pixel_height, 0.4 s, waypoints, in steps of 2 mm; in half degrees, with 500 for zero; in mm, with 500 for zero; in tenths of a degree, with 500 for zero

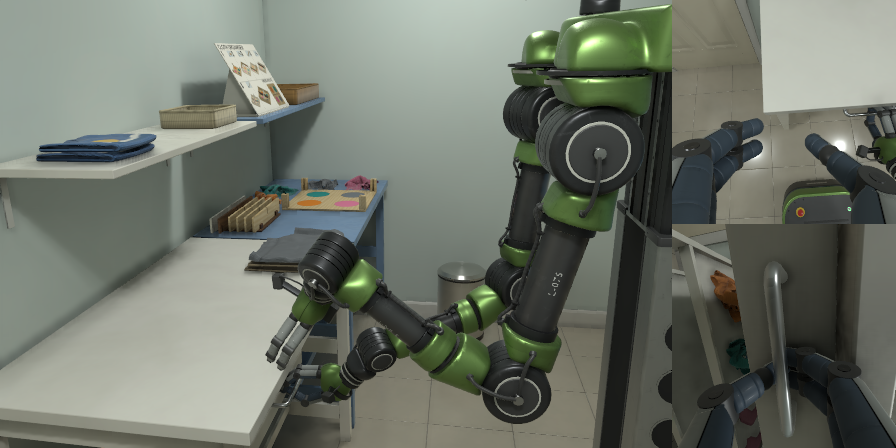R -136 732 1197, -98 16 14, -16 -99 3, 0, tips 0 -3 141, 12 0 143, -12 0 142. L -106 508 947, -49 87 10, 34 9 94, 40, tips 0 29 146, 12 -28 147, -12 -28 147. Base. Camera 1451, -1 28 96, 100 3 0

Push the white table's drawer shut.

R282385361500500501500t500516491i500490495m500491495 L284351471500500500499t500500500i500500500m500500500 B500500500
